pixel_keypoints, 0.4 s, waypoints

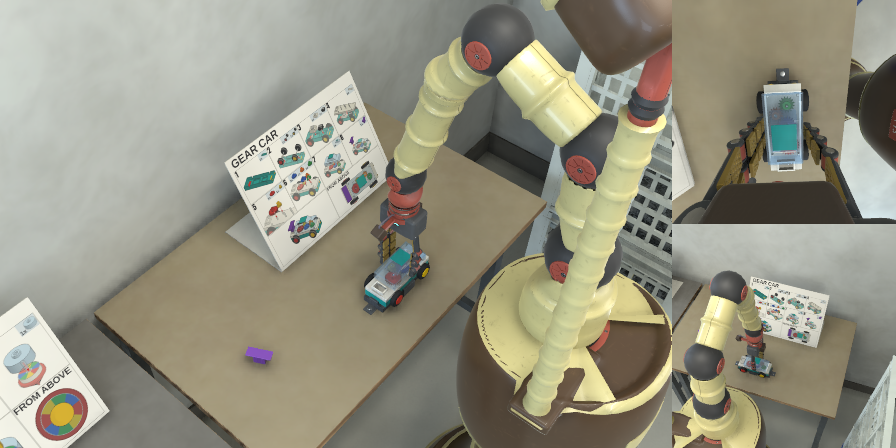R 145 83 1750, 2 66 75, 76 48 -44, 58. Base. Camera 1446, -1 -66 -75

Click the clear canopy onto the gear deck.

R565508506552549504575570507 B500500500
